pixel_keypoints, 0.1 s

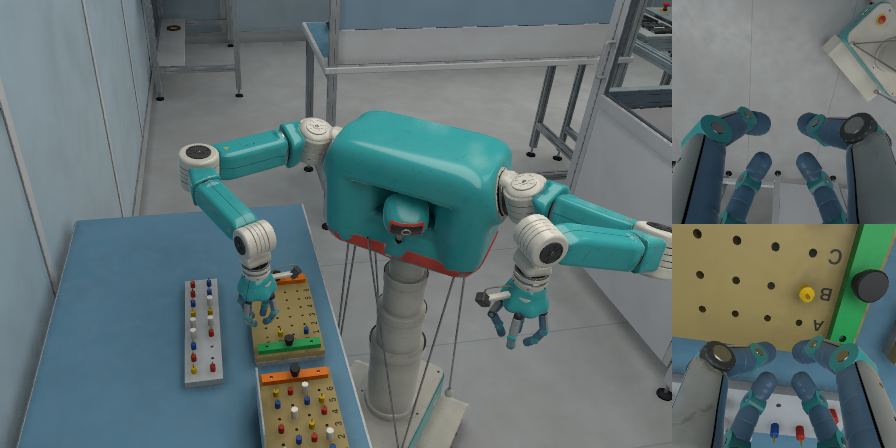R -173 208 1392, -3 82 57, -43 50 -75, 21, tips 0 -17 123, 17 0 123, 0 17 124, -17 0 123. L 330 205 1146, -4 83 56, -89 -28 36, 32, tips 0 22 123, 22 0 123, 0 -23 124, -23 0 123. Base. Camera 1045, 4 -83 -56

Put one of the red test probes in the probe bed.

R396573500404627498395642502t500501500i499500500m500500500r500500500 L690589500660656501691672499t500500500i500500500m500500500r500500500 B500500500
